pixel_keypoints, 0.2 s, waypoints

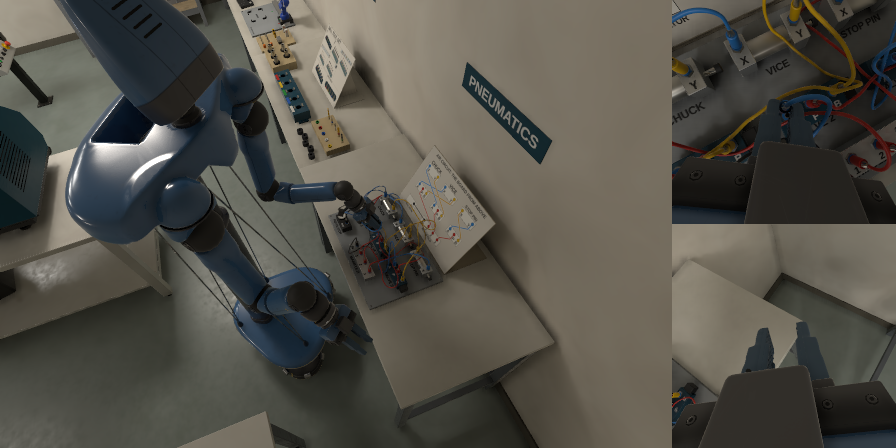R 75 325 984, 73 64 26, -49 74 -45, 26. L 169 2 1483, 63 57 53, -29 81 -51, 11. Base. Camera 2134, -10 -57 -82

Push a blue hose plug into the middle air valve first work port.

R494640500 L525473504541502506542497502 B500500500
